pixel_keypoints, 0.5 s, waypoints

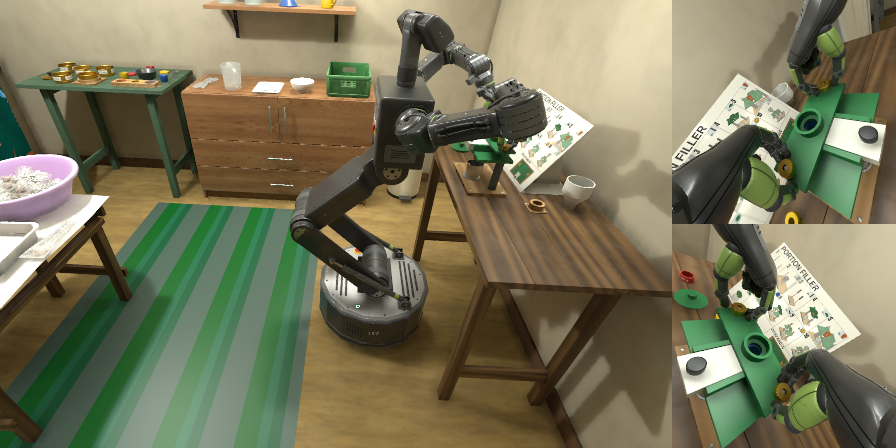R 572 -262 1214, -3 80 60, 87 -27 41, 23, tips 18 30 123, 23 70 124, 6 66 124, -10 40 63, -21 39 58. L 581 -366 1353, -2 80 60, -78 -39 49, 33, tips 15 -24 124, 24 -72 125, 6 -71 125, -10 -40 65, -22 -39 59. Base. Camera 1476, 3 -80 -60

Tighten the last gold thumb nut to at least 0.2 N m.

R679333502668388498666382504t497499501i500499501m500499501r500500496l500500496 L662307500647355488656355513t501492499i499505499m500505499r500500498l501500498 B500500500
